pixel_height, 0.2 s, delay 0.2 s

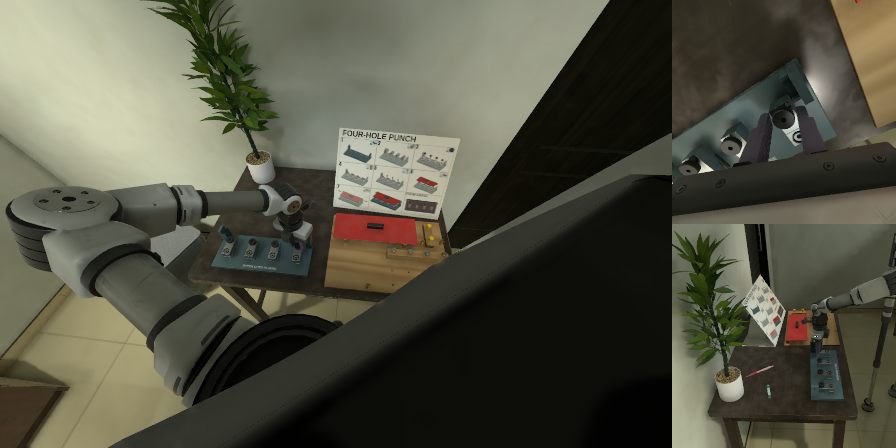R -128 645 398, 0 100 0, 91 0 -42, 31. Camera 702, 0 80 60, 100 0 0

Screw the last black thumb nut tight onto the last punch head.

R296242073500418500500
